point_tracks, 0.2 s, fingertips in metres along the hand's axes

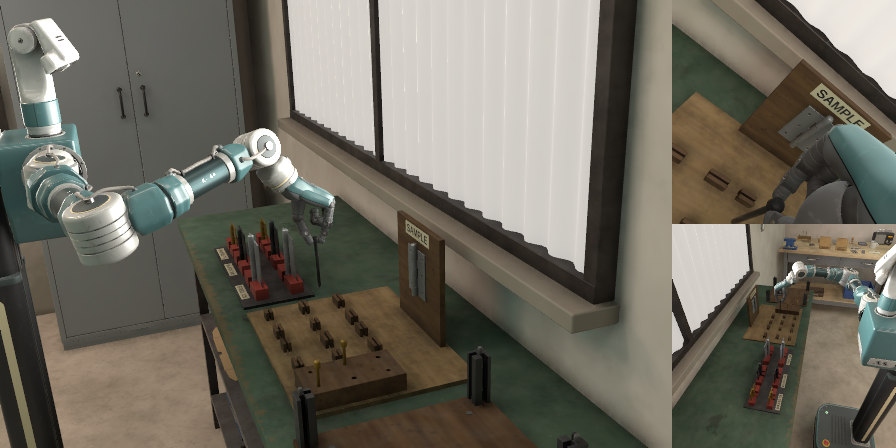R -40 27 1423, 6 94 32, 95 -16 27, 2, tips 15 35 124, 16 58 125, 7 45 63, -10 42 56, -22 42 51. Base. Camera 1490, -6 -94 -33
0: (310.2, 178.4, 1.384)
1: (309.4, 237.7, 1.420)
2: (319.9, 235.9, 1.426)
3 thumb: (0.015, 0.035, 0.124)
4 index: (0.016, 0.058, 0.125)
5 middle: (0.007, 0.045, 0.063)
6 ring: (-0.010, 0.042, 0.056)
7 little: (-0.022, 0.042, 0.051)
base: (0.000, 0.000, 0.000)

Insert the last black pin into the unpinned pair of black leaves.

0: (297.4, 167.9, 1.429)
1: (297.0, 225.5, 1.465)
2: (306.5, 224.0, 1.471)
3 thumb: (0.017, 0.048, 0.120)
4 index: (0.018, 0.043, 0.120)
7 little: (-0.021, 0.041, 0.051)
